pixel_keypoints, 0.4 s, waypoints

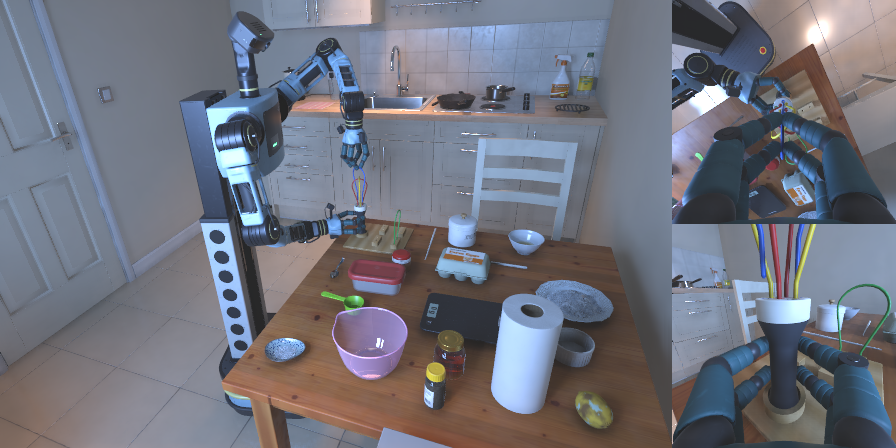R 93 -14 1600, 96 -18 21, 27 42 -87, 21, tips 19 -19 130, 19 18 130, -19 18 130, -19 -19 130. L 71 -213 1519, 6 89 46, 80 -31 51, 0, tips 19 5 130, 19 -8 131, -19 -10 131, -19 6 131. Base. Camera 788, -7 -89 -45

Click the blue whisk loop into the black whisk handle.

R493502500523491496524495504t500529485i501456467m501457468r501544470 L517365503521413503516415503t500498499i500504498m500505498r500495498 B500500500
